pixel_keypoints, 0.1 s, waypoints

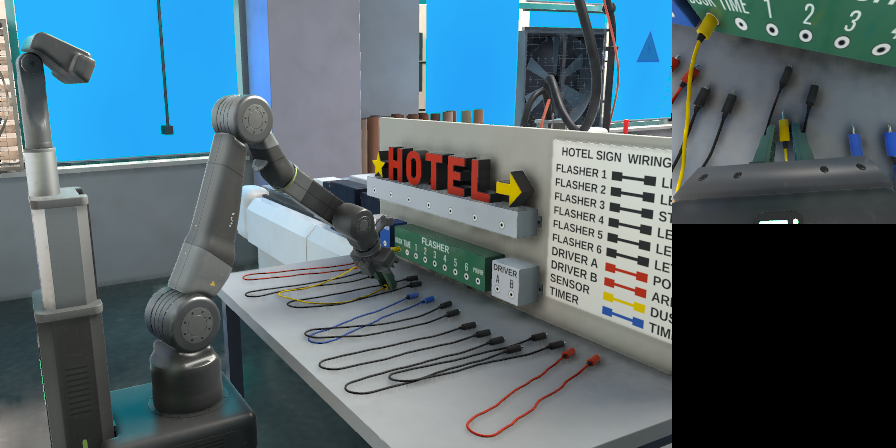R 134 152 1659, 40 70 59, 74 13 -66, 21. Base. Camera 1383, -2 -98 -21

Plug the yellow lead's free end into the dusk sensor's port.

R533539500547584496554587504 B501501500
